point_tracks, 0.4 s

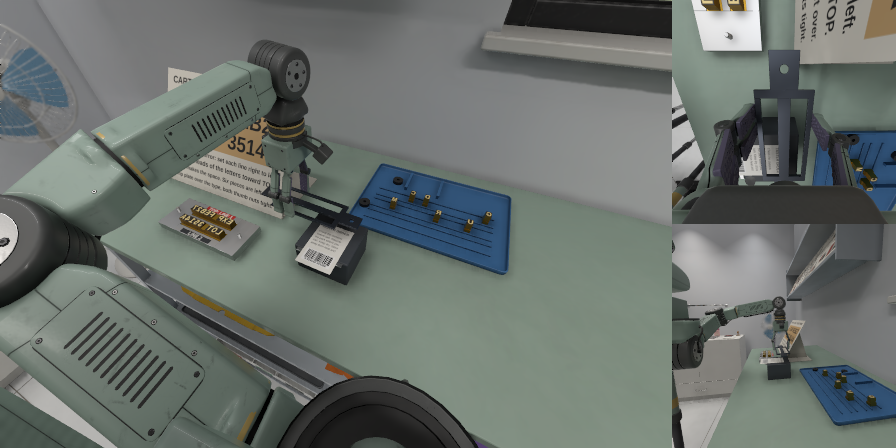R -88 -60 575, -2 68 73, 45 -65 61, 70. Base. Head 21 46. Camera 1319, 0 -69 -73
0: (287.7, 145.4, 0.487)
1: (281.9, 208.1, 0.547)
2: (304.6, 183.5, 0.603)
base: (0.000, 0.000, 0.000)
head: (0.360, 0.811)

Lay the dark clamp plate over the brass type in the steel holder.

0: (229.0, 145.6, 0.495)
1: (231.7, 206.1, 0.558)
2: (255.9, 184.4, 0.607)
